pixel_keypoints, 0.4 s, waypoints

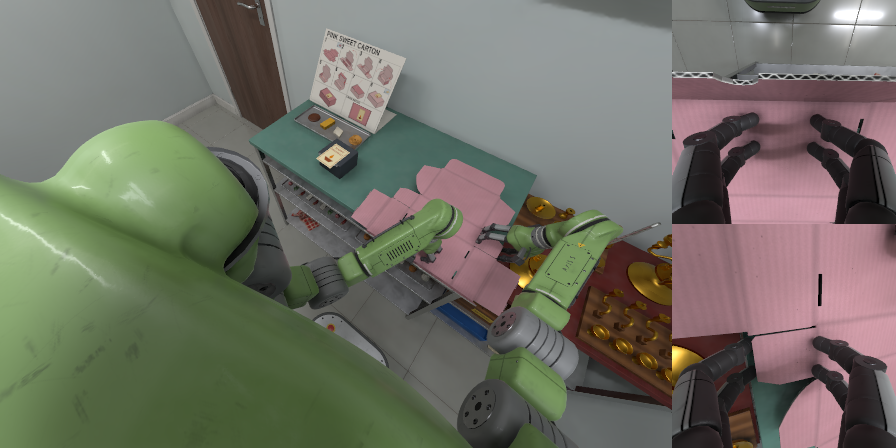R 513 71 737, -19 22 96, -75 -67 0, 64, tips 19 -40 147, 18 40 147, -18 41 147, -18 -40 147. L 269 80 749, 12 36 92, -77 -55 32, 56, tips 18 36 146, 18 -36 146, -18 -36 146, -18 36 146. Base. Camera 1509, 0 -49 -87

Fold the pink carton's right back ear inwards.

R685514513657537507640515509t499502500i500493500m500493499r500507500 L590512521567524513589546511t500504501i500494502m500496501r500504501 B500500500
